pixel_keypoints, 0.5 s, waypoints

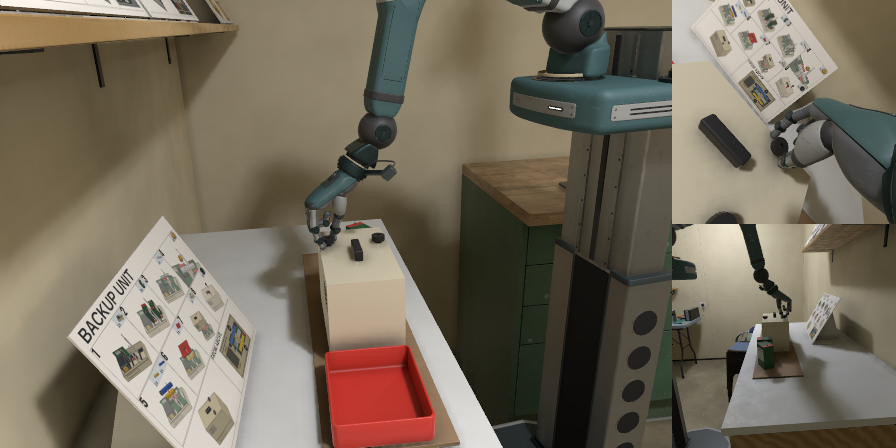R -16 30 1086, 4 93 37, -96 14 -24, 5, tips -1 33 124, 30 61 125, 7 44 69. Camera 587, -5 -94 -35

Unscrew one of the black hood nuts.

R488436500498520501484522499t516502498i486498498m500500499
